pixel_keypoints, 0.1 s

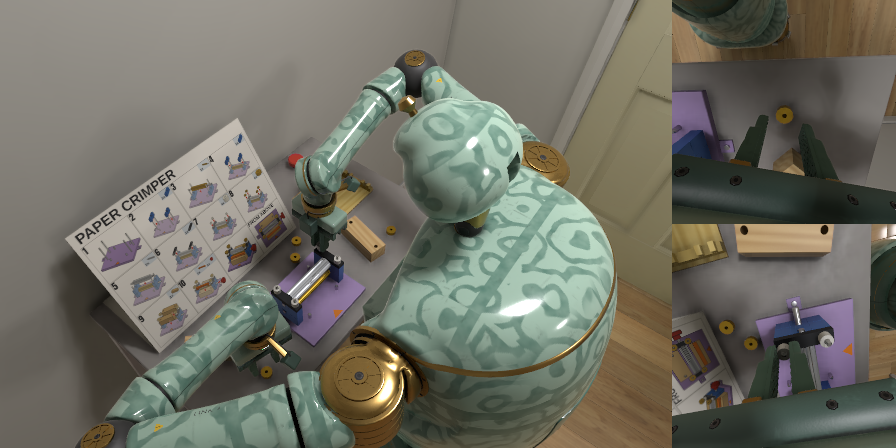R -35 41 1113, -1 63 77, 78 49 -39, 14. L -139 269 991, 0 63 78, -81 45 -37, 37. Base. Camera 996, 1 -63 -78

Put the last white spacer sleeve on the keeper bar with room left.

R482476506478525504487534507 L421662500 B500500500
